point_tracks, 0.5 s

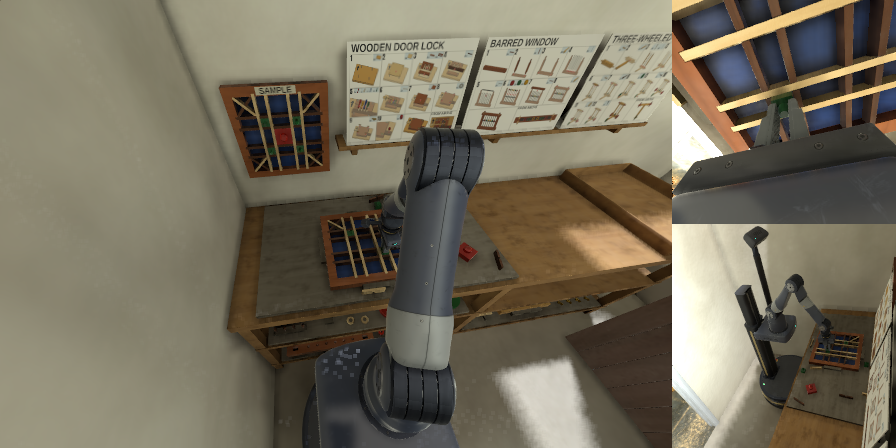R 186 89 850, 3 63 78, -16 -77 62, 15. Base. Head -8 48. Camera 769, 0 -67 -74
0: (389.0, 227.1, 0.757)
1: (385.3, 250.2, 0.840)
2: (382.6, 242.7, 0.861)
base: (0.000, 0.000, 0.000)
head: (-0.148, 0.836)

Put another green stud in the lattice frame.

0: (389.5, 228.6, 0.776)
1: (384.3, 250.9, 0.858)
2: (382.7, 246.7, 0.872)
